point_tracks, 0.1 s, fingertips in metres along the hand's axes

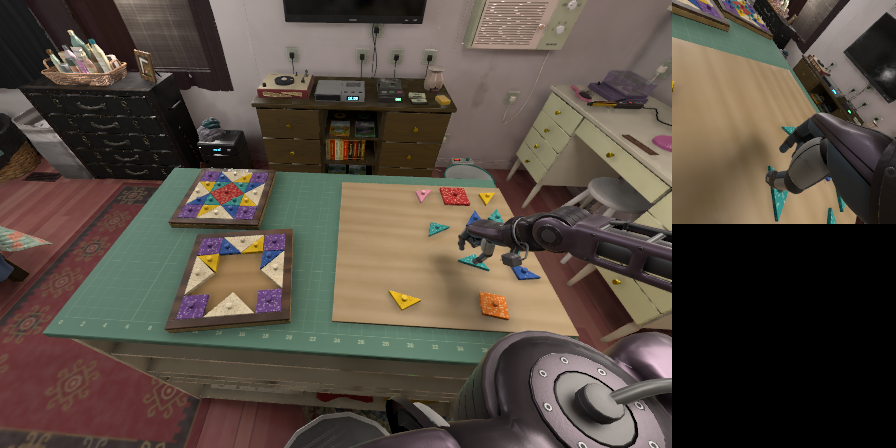R 307 67 605, -1 67 74, -45 -66 60, 17, tips 13 19 105, 13 60 106, 5 36 62, -8 34 55, -18 33 50. Base. Head -28 48. Camera 1423, 0 -67 -74
0: (491.6, 215.8, 0.517)
1: (474.5, 258.0, 0.594)
2: (462.4, 246.3, 0.617)
3 thumb: (0.013, 0.019, 0.105)
4 index: (0.013, 0.060, 0.106)
5 middle: (0.005, 0.036, 0.062)
6 ring: (-0.008, 0.034, 0.055)
7 little: (-0.018, 0.033, 0.050)
base: (0.000, 0.000, 0.000)
head: (-0.487, 0.836)

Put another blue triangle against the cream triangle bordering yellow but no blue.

0: (520.8, 217.4, 0.515)
1: (499.2, 259.8, 0.592)
2: (488.2, 247.2, 0.615)
7 little: (-0.018, 0.033, 0.049)
